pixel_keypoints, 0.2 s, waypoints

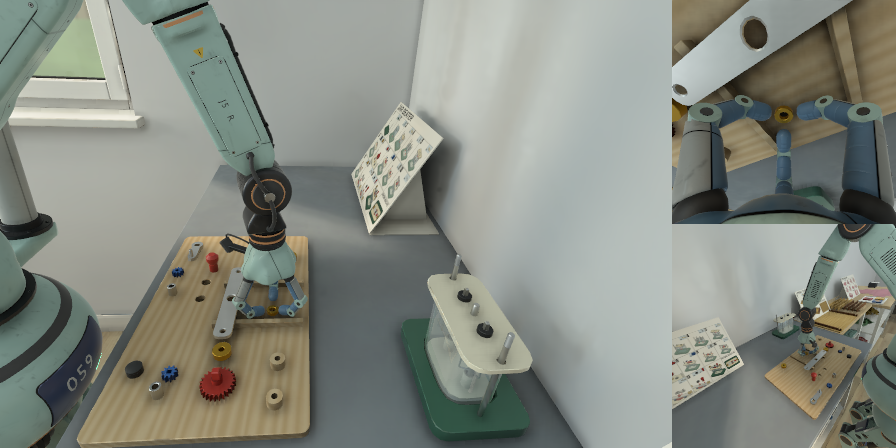R -118 158 667, -4 86 50, 82 -26 51, 32, tips 0 -24 133, 21 12 133, -20 12 133. Base. Camera 492, 4 -87 -49

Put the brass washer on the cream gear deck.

R433549504425633505447620501t500501500i500500500m500500500 B500500500
